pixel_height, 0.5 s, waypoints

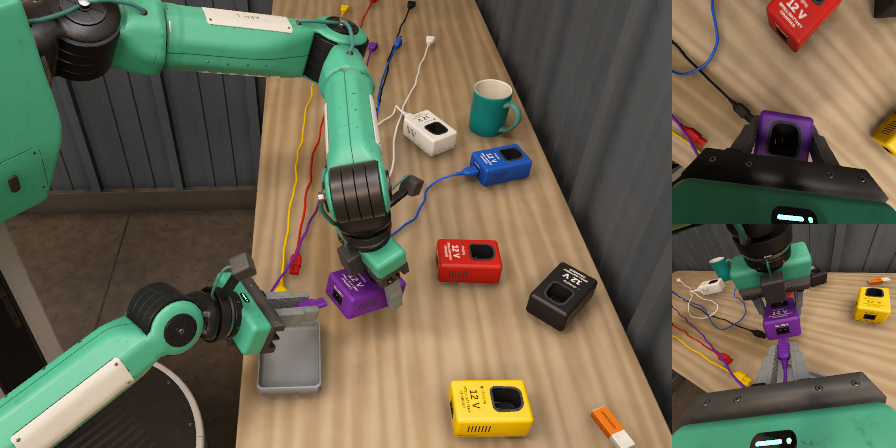R -46 700 593, 76 46 47, 53 0 -85, 18. L 65 730 661, 18 98 12, 53 1 -85, 65. Camera 795, 0 68 74, 100 0 0

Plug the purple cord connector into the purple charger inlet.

R314301096501499500482 L379284065500500500490
